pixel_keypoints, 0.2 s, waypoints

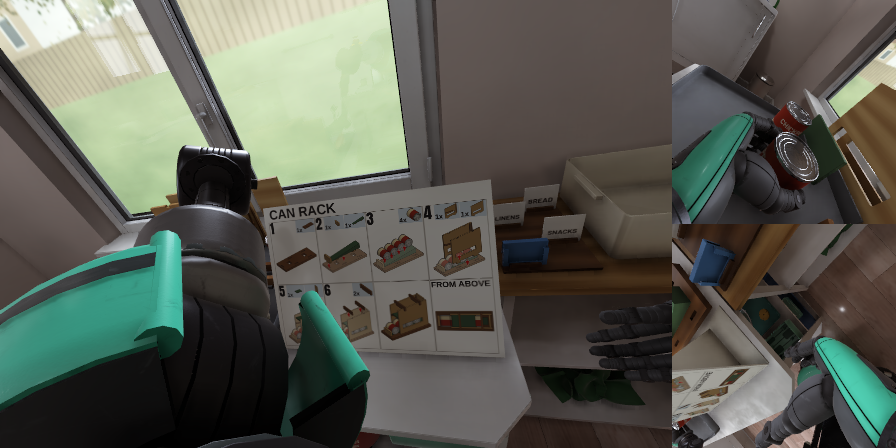R 347 138 367, -87 24 44, 50 53 69, 96, tips 15 -12 123, 21 106 124, 4 106 125, -13 107 122, -28 104 102. L -328 196 707, -4 -33 94, 96 -27 -6, 62, tips 15 -7 124, 21 -84 126, 4 -85 125, -13 -86 122, -27 -88 110. Base. Head 63 27. Camera 519, -25 -80 -54

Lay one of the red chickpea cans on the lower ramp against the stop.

R883645499t500500500 L342654485377600490352613487t502476497i500514499m500507499r501504500l500499500 B500500500
